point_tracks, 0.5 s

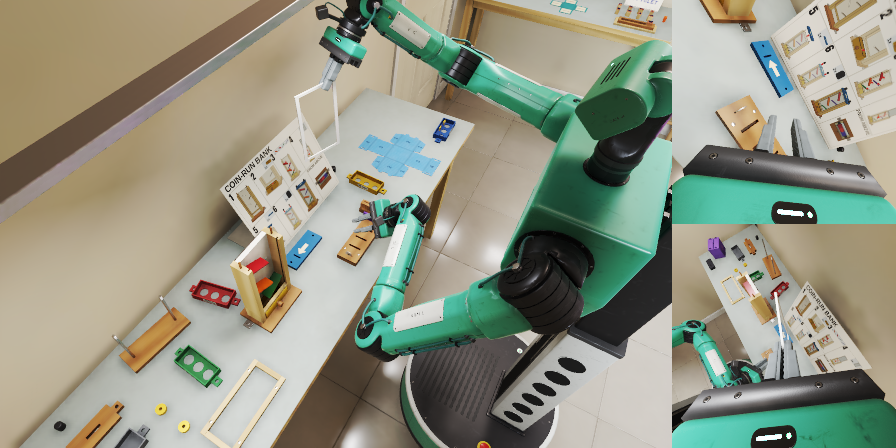R -27 -346 1054, -45 78 43, -60 -62 51, 2. L 67 5 1329, -74 20 64, -17 -98 12, 22. Base. Camera 1936, -1 -63 -78
0: (346.5, 36.2, 1.002)
1: (326.6, 85.3, 1.048)
2: (321.4, 81.2, 1.060)
10: (388.0, 216.2, 1.253)
11: (355.4, 217.9, 1.332)
12: (357.7, 231.1, 1.327)
base: (0.000, 0.000, 0.000)

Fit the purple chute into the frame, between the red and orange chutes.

0: (345.5, 34.5, 1.001)
1: (325.7, 83.7, 1.047)
2: (320.8, 80.1, 1.057)
10: (397.6, 195.4, 1.303)
11: (375.4, 201.8, 1.410)
12: (371.2, 211.5, 1.388)
